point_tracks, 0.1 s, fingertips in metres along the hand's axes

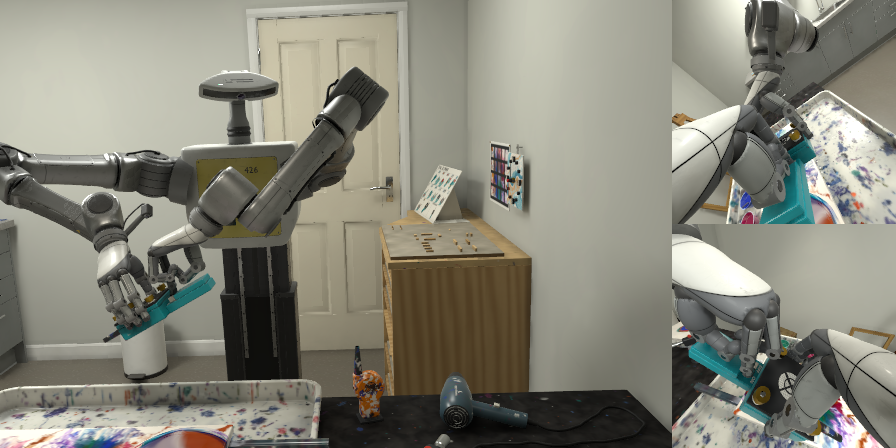R -362 161 1109, 54 83 15, -2 18 -98, 86, tips 11 1 134, 26 104 137, 7 103 136, -10 104 132. L -316 132 1108, -6 98 19, 100 6 0, 0, tips 22 -47 87, 19 -49 134, 7 -47 80, -11 -43 71. Base. Camera 1437, -4 -98 -18
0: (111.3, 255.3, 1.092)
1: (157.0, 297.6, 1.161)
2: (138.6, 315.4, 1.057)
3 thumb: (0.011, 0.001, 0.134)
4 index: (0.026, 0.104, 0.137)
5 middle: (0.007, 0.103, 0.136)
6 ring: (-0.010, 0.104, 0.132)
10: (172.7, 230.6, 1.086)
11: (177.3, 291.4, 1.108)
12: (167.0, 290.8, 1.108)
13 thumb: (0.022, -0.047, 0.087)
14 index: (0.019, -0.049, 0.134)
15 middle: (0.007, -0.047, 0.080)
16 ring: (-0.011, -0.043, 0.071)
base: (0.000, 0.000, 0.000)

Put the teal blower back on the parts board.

0: (111.3, 254.6, 1.092)
1: (155.8, 298.1, 1.154)
2: (139.9, 313.3, 1.065)
3 thumb: (0.007, 0.058, 0.124)
4 index: (0.025, 0.082, 0.139)
5 middle: (0.006, 0.083, 0.134)
6 ring: (-0.010, 0.094, 0.133)
10: (172.2, 224.6, 1.091)
11: (176.0, 285.4, 1.113)
12: (165.8, 284.7, 1.113)
13 thumb: (0.023, -0.048, 0.086)
14 index: (0.019, -0.052, 0.134)
15 middle: (0.007, -0.047, 0.081)
16 ring: (-0.011, -0.043, 0.072)
